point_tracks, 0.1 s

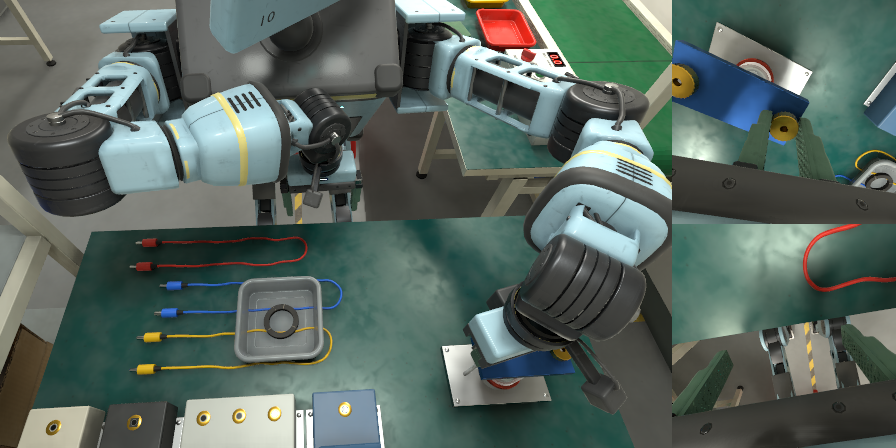R -27 -34 738, -2 55 84, -99 8 -7, 110. L 203 168 510, -2 55 83, -96 23 -18, 25. Base. Camera 644, 2 -55 -83
0: (319.9, 161.6, 0.637)
1: (355.1, 202.1, 0.742)
2: (286.3, 207.7, 0.733)
10: (531.9, 320.1, 0.410)
11: (475.3, 356.7, 0.506)
12: (506.3, 346.8, 0.514)
base: (0.000, 0.000, 0.000)

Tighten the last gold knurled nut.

0: (319.9, 161.5, 0.638)
1: (355.1, 202.1, 0.743)
2: (286.3, 207.6, 0.733)
10: (532.1, 319.2, 0.410)
11: (467.6, 348.4, 0.512)
12: (513.6, 353.9, 0.509)
